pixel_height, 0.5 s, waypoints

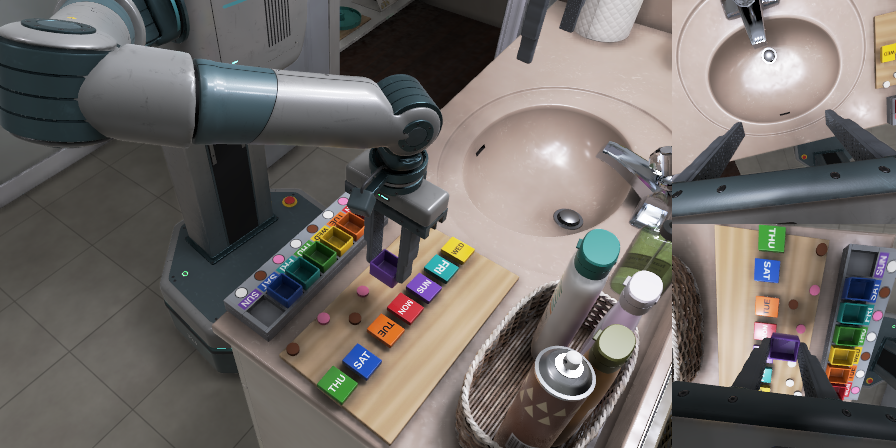R 73 630 496, 1 100 -1, -74 1 67, 43. L 355 483 860, 0 100 0, -70 0 -71, 128. Camera 726, 0 74 67, 100 0 0

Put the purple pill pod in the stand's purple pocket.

R277282091501495501494 L547037243500500500500
